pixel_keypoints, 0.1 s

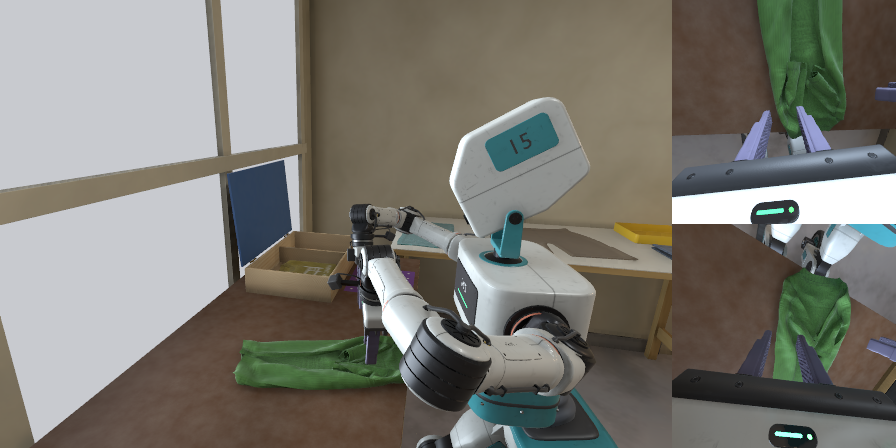R 78 230 1070, 0 100 -1, 1 -1 -100, 44. L 80 292 851, -1 85 53, 0 -53 85, 44. Base. Camera 631, 0 -96 -27

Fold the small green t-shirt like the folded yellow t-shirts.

R523557488523615490525623489 L536629500
